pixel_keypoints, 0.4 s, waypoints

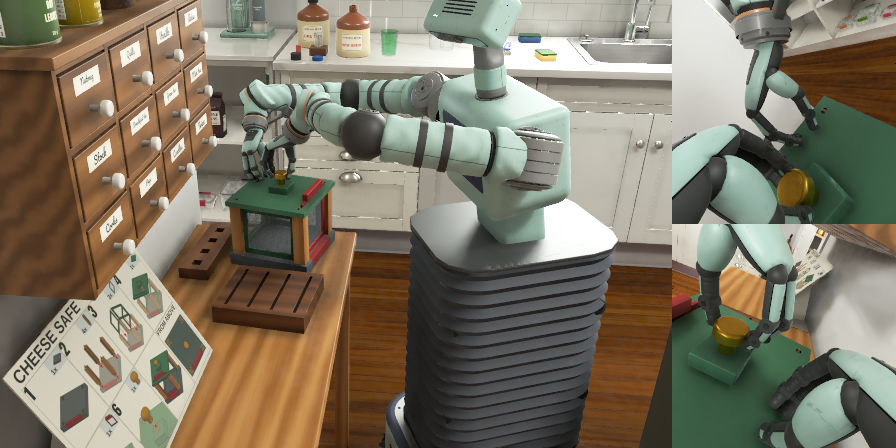R -183 -121 1694, 29 92 27, -49 39 -78, 14, tips 12 26 105, 18 52 105, 4 53 105. L -132 -120 1622, 0 89 45, 91 19 -38, 27, tips 13 -20 104, 18 -60 106, 3 -59 105. Base. Camera 1583, 0 -89 -45

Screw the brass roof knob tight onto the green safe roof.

R410361502431424504422433501t500500499i500500500m500504502 L440351501444427498442420502t501479494i499517495m500507498 B500499500
